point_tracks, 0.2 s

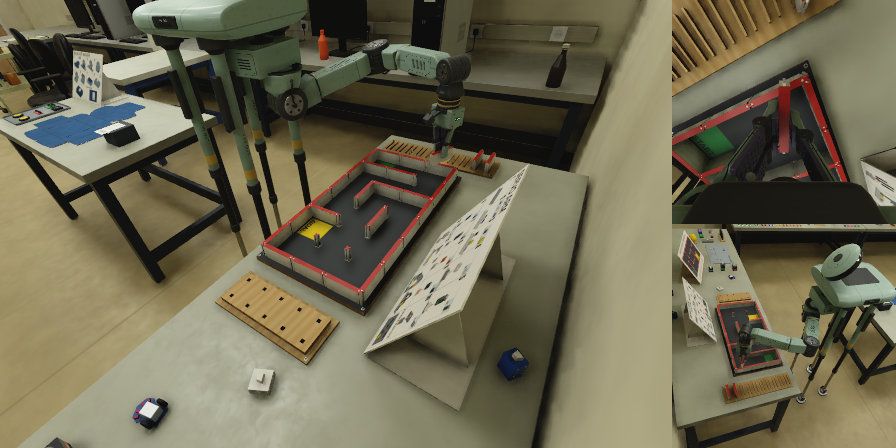R 341 -234 1039, 8 76 64, 49 53 -70, 11. Base. Camera 1382, -7 -77 -64
0: (445.9, 113.9, 0.962)
1: (437.5, 148.6, 1.050)
2: (444.4, 152.2, 1.028)
base: (0.000, 0.000, 0.000)

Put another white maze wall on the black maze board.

0: (430.9, 121.6, 0.930)
1: (425.0, 157.4, 1.014)
2: (428.2, 160.3, 0.999)
